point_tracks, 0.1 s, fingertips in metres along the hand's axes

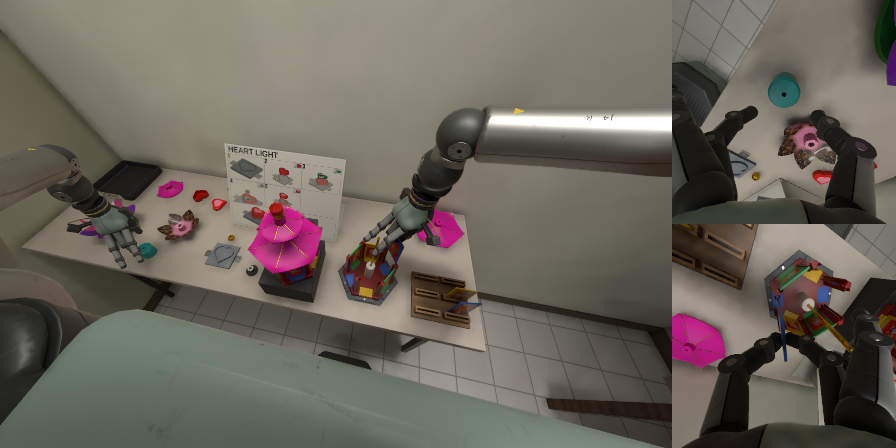R 168 39 598, -10 61 79, -95 18 -26, 0, tips 0 -9 144, 23 80 144, 0 7 146, -23 84 143. L -662 51 746, 1 61 79, -42 -71 56, 62, tips 0 41 145, 23 -103 129, 0 -39 147, -23 -103 129. Base. Head 13 53. Camera 1498, 0 -59 -81
0: (415.3, 207.9, 0.504)
1: (401.3, 236.8, 0.601)
2: (394.7, 238.3, 0.596)
3 thumb: (0.000, -0.009, 0.144)
4 index: (0.023, 0.080, 0.144)
5 middle: (0.000, 0.007, 0.146)
6 ring: (-0.023, 0.084, 0.143)
10: (106.6, 215.2, 0.652)
11: (136.8, 229.3, 0.769)
12: (134.9, 247.8, 0.724)
13 thumb: (0.000, 0.041, 0.145)
14 index: (0.023, -0.103, 0.129)
15 middle: (0.000, -0.039, 0.147)
16 ring: (-0.023, -0.103, 0.129)
base: (0.000, 0.000, 0.000)
head: (0.224, 0.933)

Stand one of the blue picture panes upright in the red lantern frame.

0: (414.9, 209.0, 0.507)
1: (401.0, 237.5, 0.605)
2: (394.5, 239.0, 0.599)
3 thumb: (0.000, 0.005, 0.137)
4 index: (0.023, 0.080, 0.145)
5 middle: (0.000, -0.015, 0.134)
6 ring: (-0.023, 0.089, 0.140)
13 thumb: (0.000, 0.040, 0.145)
14 index: (0.023, -0.103, 0.128)
16 ring: (-0.023, -0.103, 0.128)
